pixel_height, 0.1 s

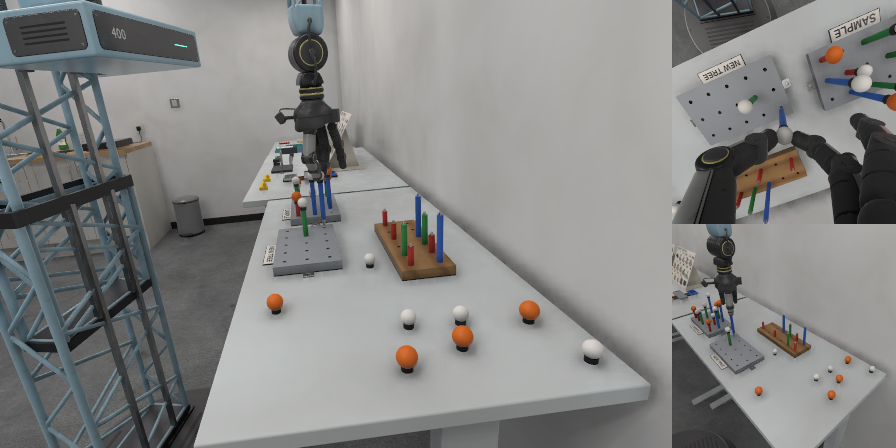R -57 186 984, 1 100 5, 34 -5 94, 14, tips 0 -19 174, 30 94 176, 0 18 177, -30 95 176. Camera 364, -3 32 95, 100 8 0

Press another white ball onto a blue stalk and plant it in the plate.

R319172173501500501486t500535481i500500500m500447463r500500500
